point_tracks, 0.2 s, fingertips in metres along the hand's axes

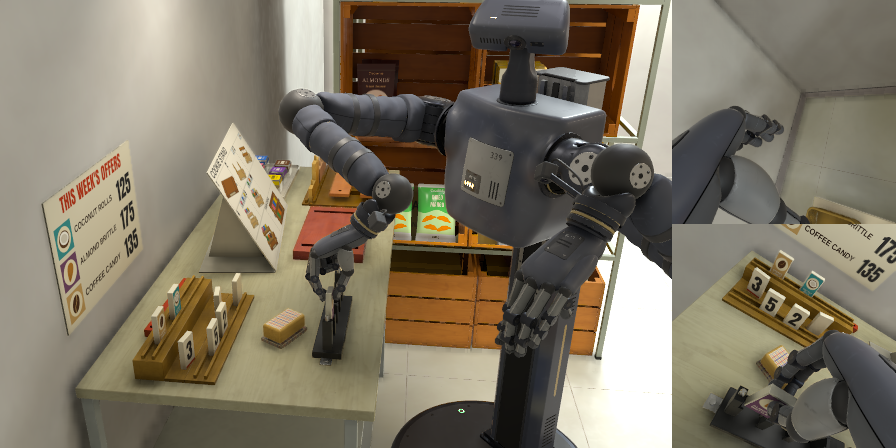R -12 129 1257, -4 96 27, -99 -8 12, 7, tips 15 36 124, 24 57 125, 6 57 124, -10 42 56, -22 42 51. L 263 132 881, 0 91 41, 83 -23 50, 96, tips 15 12 123, 21 -106 124, 4 -106 125, -13 -107 122, -28 -104 102. Camera 752, 0 -91 -41
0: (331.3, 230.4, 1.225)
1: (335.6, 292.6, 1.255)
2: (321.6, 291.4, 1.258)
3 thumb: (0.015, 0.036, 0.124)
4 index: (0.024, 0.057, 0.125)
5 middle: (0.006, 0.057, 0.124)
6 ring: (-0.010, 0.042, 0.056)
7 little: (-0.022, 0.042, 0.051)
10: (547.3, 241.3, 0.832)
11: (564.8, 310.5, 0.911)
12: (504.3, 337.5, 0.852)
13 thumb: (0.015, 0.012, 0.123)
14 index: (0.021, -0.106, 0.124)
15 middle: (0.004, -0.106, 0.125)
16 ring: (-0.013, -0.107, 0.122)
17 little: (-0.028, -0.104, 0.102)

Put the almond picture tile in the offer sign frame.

0: (331.3, 232.6, 1.226)
1: (333.9, 294.4, 1.257)
2: (323.4, 293.5, 1.260)
3 thumb: (0.017, 0.048, 0.120)
4 index: (0.023, 0.051, 0.123)
5 middle: (0.006, 0.053, 0.123)
7 little: (-0.021, 0.041, 0.051)
10: (547.6, 241.4, 0.832)
11: (565.0, 310.5, 0.911)
12: (504.6, 337.6, 0.852)
